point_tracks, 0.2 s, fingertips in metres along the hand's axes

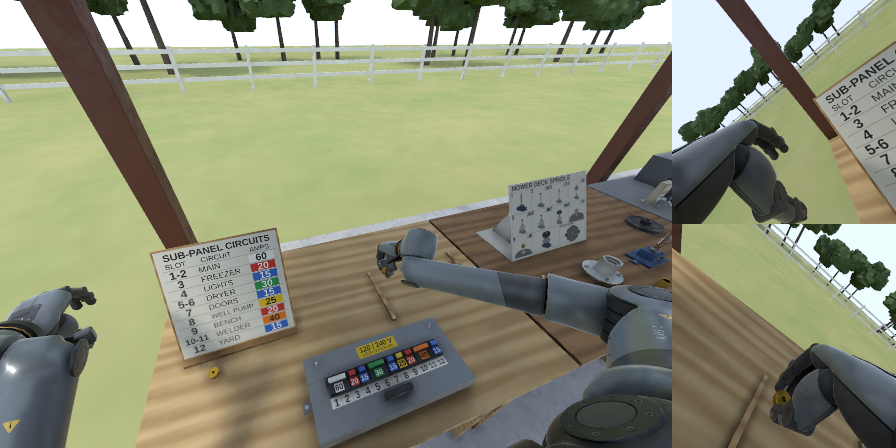R 157 145 775, 0 79 61, -27 -59 76, 17, tips 16 28 123, 25 61 125, 6 62 124, -14 42 56. L -486 189 467, -20 57 80, 50 76 -41, 69, tips 17 -4 124, 27 -89 125, 6 -89 124, -13 -40 67. Base. Camera 707, 0 -79 -61
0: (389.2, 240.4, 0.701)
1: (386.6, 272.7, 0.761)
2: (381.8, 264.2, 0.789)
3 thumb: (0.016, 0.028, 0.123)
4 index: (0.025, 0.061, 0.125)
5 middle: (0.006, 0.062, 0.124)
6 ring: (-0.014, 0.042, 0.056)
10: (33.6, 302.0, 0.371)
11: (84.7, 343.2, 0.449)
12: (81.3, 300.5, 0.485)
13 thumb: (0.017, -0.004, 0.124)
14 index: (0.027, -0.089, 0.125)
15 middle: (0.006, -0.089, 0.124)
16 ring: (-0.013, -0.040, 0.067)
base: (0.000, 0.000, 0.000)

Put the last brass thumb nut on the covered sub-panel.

0: (402.5, 251.4, 0.667)
1: (397.6, 282.3, 0.733)
2: (394.2, 276.8, 0.749)
3 thumb: (0.019, 0.047, 0.118)
4 index: (0.024, 0.050, 0.122)
5 middle: (0.006, 0.054, 0.121)
6 ring: (-0.013, 0.042, 0.056)
10: (33.6, 302.1, 0.371)
11: (84.6, 343.3, 0.448)
12: (81.2, 300.7, 0.485)
